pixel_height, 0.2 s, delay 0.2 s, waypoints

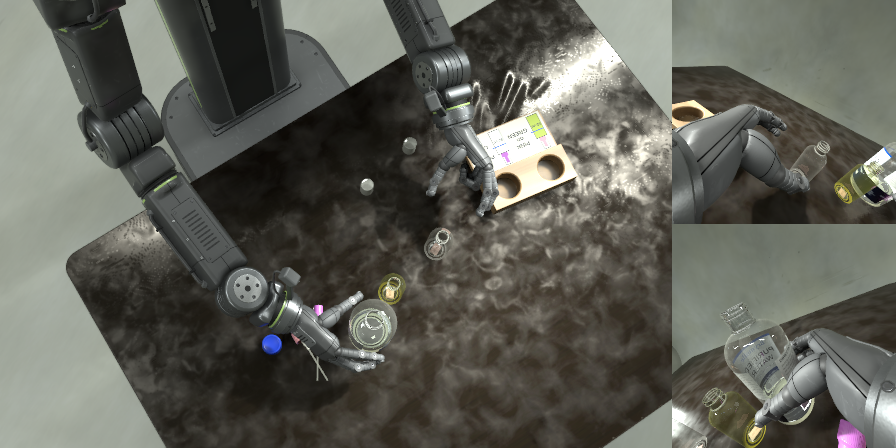R 47 1219 140, 87 42 26, 29 0 -96, 81, tips 13 -10 103, 18 89 104, 3 90 105, -11 90 102, -24 88 86. L 188 1201 339, -35 42 -84, -92 0 38, 68, tips 13 1 104, 20 -80 105, 5 -80 105, -8 -33 56, -18 -33 50. Base. Camera 1287, 0 97 24, 100 0 0

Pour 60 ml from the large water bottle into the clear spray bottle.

R374324067500500501500t500500500i500500500m500500500r500500500l500500500 L455198088499500500499i500501500m500500500r500500500l499500501 B500501500
